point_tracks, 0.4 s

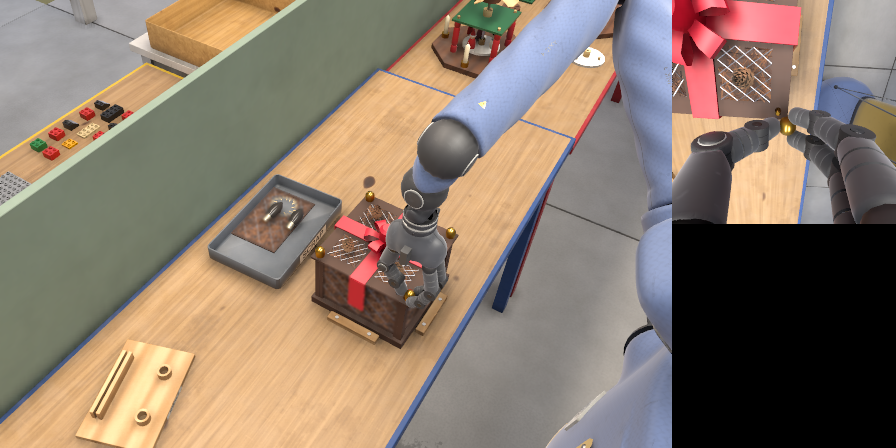R 138 126 1231, -2 70 71, 84 39 -36, 7, tips 0 -15 176, 15 15 177, -15 15 178. Base. Camera 1161, 2 -70 -72
0: (414.5, 246.6, 1.145)
1: (401.5, 286.3, 1.236)
2: (414.2, 292.5, 1.226)
3: (0.000, -0.015, 0.176)
4: (0.015, 0.015, 0.177)
5: (-0.015, 0.015, 0.178)
base: (0.000, 0.000, 0.000)

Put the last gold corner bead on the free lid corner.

0: (412.9, 244.2, 1.150)
1: (401.8, 284.8, 1.239)
2: (411.1, 289.3, 1.232)
3: (0.000, -0.008, 0.173)
4: (0.015, 0.009, 0.175)
5: (-0.015, 0.008, 0.175)
